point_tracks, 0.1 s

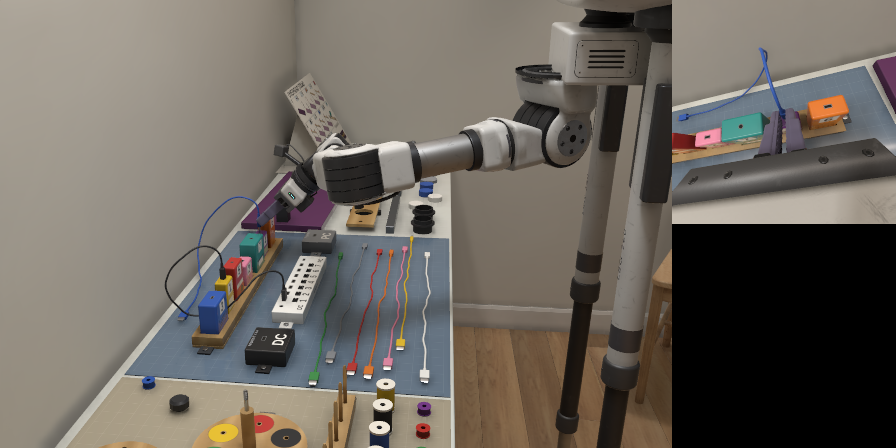R -159 -12 1528, -71 61 34, 15 -34 93, 7. Base. Camera 1381, -2 -94 -34
0: (300.8, 182.9, 1.487)
1: (261.4, 219.5, 1.516)
2: (264.4, 215.4, 1.541)
base: (0.000, 0.000, 0.000)

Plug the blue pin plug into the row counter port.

0: (300.9, 187.7, 1.491)
1: (262.0, 223.6, 1.523)
2: (264.3, 220.5, 1.541)
